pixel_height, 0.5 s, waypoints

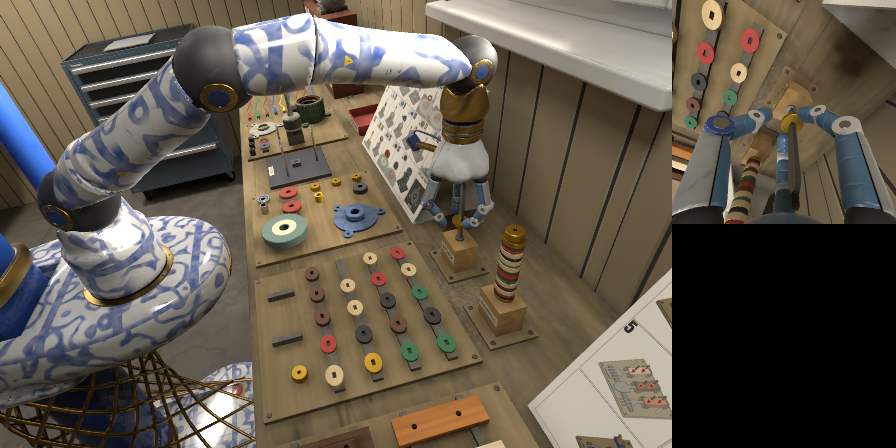R 147 432 542, -3 100 -2, 97 3 23, 33, tips 0 -24 147, 22 14 148, -20 12 147. Base. Camera 532, -9 61 79, 99 14 0

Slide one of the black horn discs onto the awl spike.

R438254070500500500523t500488500i510504499m489506500 B500500500
